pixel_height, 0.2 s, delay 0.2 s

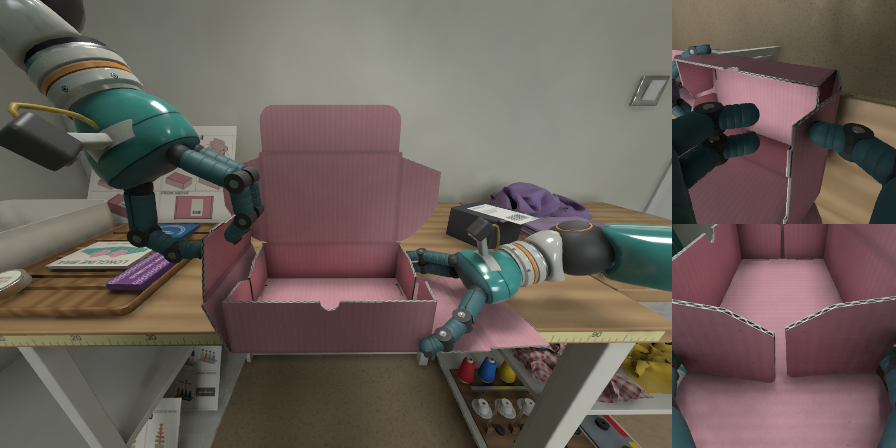R 102 220 266, -95 33 -1, -2 -3 100, 126, tips 0 -83 140, 12 80 141, -12 78 143. L -116 108 206, 47 88 1, -88 47 0, 34, tips 0 26 129, 12 -25 131, -12 -25 131. Base. Head 0 22. Camera 242, 0 37 93, 100 0 0

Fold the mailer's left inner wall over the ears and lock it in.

R401290019497500500500t500529509i500489504m500467508 L169259099500500500486t500496499i500511499m500511499 E501500
